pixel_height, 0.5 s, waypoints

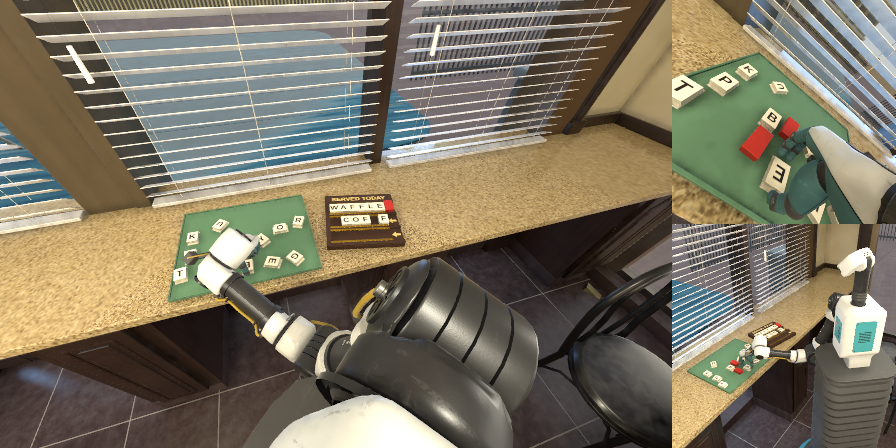R -271 646 457, 0 100 -1, -28 1 96, 50, tips 15 14 124, 24 79 125, 6 80 126, -10 41 66, -21 39 60. Base. Head -56 46. Camera 676, 0 72 69, 100 0 0

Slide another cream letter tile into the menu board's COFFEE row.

R245263026500500500483t500512500i499488500m500487499r500500500l501500500 B500500500 E501500
